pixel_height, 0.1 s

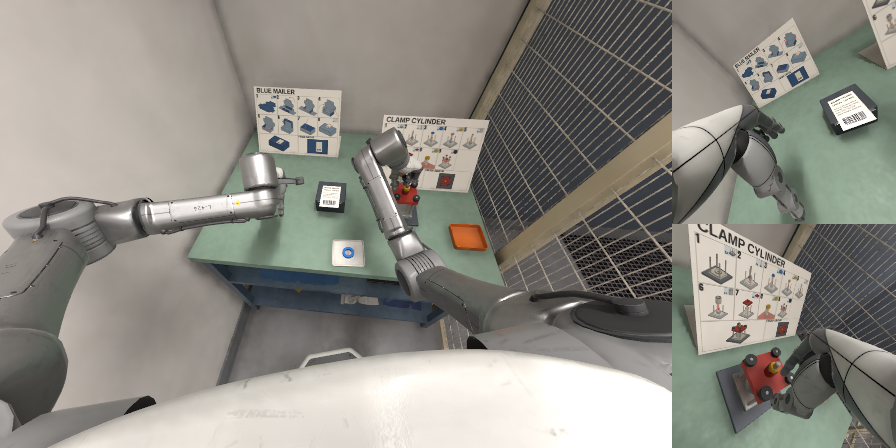R 227 563 571, 0 100 1, 87 -1 49, 17, tips 15 27 134, 17 74 136, 7 47 80, -11 44 71. L -173 547 493, 0 100 0, 16 0 -99, 104, tips 9 10 133, 25 -112 135, 6 -113 135, -11 -113 131. Base. Camera 756, 0 82 58, 100 0 0

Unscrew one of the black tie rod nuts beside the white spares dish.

R399186180500500500499t500500500i500501500m500500501r500500500 L282197209500500500500
